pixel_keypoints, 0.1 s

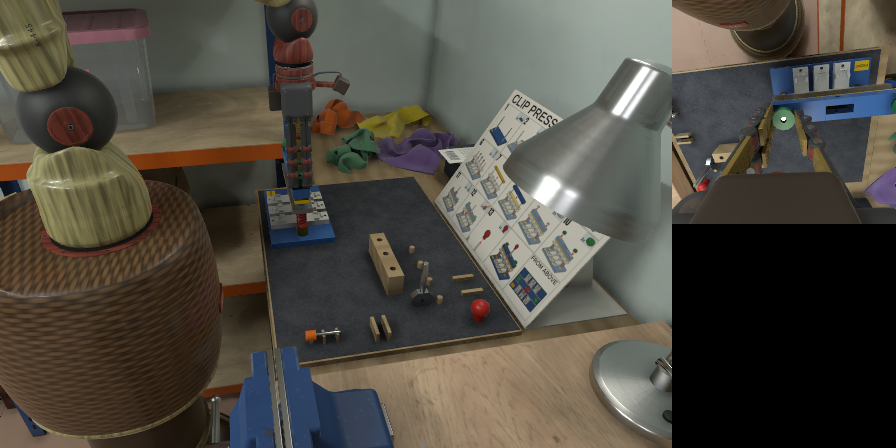R -70 -99 924, 0 84 54, -13 -54 83, 29. Camera 551, 0 -84 -55

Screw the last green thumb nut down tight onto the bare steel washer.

R460331500463429504463415496
